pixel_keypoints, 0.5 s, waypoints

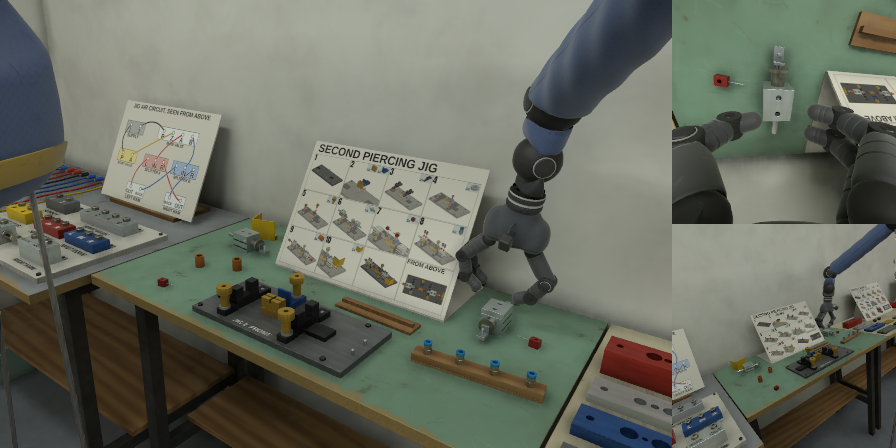R 296 124 1017, -10 87 49, -81 -35 46, 53, tips 0 -38 163, 15 37 164, -15 37 164. Base. Camera 521, 2 -94 -34

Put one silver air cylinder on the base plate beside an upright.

R675552514675642517644622511t500508497i500492498m500494498 B500500500
